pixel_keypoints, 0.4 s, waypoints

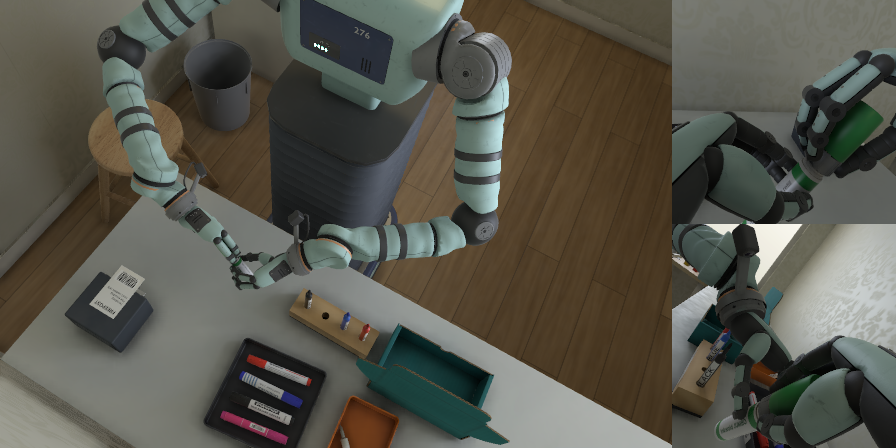R -208 54 1087, 35 62 70, 61 42 -67, 17, tips 12 25 104, 18 55 105, 3 56 105. L -193 83 1109, -78 -15 61, 48 -76 43, 16, tips 13 -24 105, 18 -52 106, 4 -53 104. Base. Camera 1181, 9 -45 -89

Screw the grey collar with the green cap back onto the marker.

R364481500396534494397546503t502515495i499492498m501494498 L447579500407554497401567503t503484495i500512496m499503499 B500500500
